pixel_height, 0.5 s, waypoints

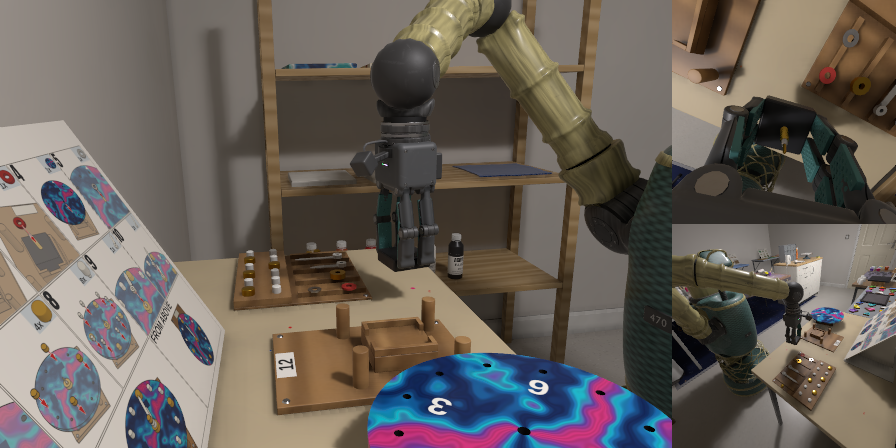R 91 206 664, 1 100 1, -33 -1 94, 55. Camera 284, -1 25 97, 100 2 0

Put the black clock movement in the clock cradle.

R398269095499516501491
